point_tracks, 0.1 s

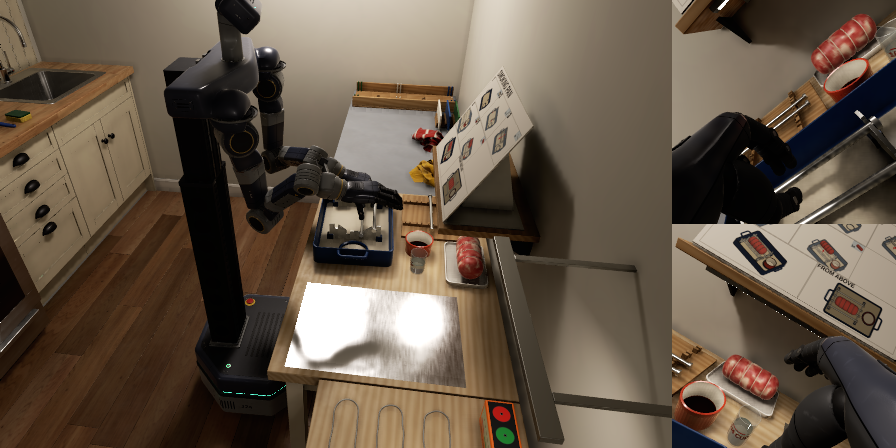R 124 -44 1350, 49 60 63, 87 -37 -32, 96, tips 15 -12 123, 21 106 124, 4 106 125, -13 107 122, -28 104 102. L 108 -70 1627, 34 78 53, -93 21 30, 19, tips 15 -30 124, 23 -64 125, 7 -64 125, -10 -40 66, -21 -39 59. Base. Camera 961, 1 -82 -57
0: (359.5, 179.8, 1.275)
1: (360.5, 215.3, 1.369)
2: (397.2, 199.9, 1.332)
3: (0.015, -0.012, 0.123)
4: (0.021, 0.106, 0.124)
5: (0.004, 0.106, 0.125)
6: (-0.013, 0.107, 0.122)
7: (-0.028, 0.104, 0.102)
10: (355.1, 173.5, 1.564)
11: (361.0, 203.8, 1.633)
12: (371.7, 201.3, 1.622)
13: (0.015, -0.030, 0.124)
14: (0.023, -0.064, 0.125)
15: (0.007, -0.064, 0.125)
16: (-0.010, -0.040, 0.066)
17: (-0.021, -0.039, 0.059)
base: (0.000, 0.000, 0.000)

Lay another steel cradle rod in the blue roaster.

0: (359.9, 179.8, 1.275)
1: (360.8, 215.4, 1.369)
2: (397.5, 200.0, 1.332)
10: (369.3, 169.8, 1.572)
11: (375.5, 200.4, 1.639)
12: (386.2, 197.6, 1.627)
15: (0.007, -0.064, 0.126)
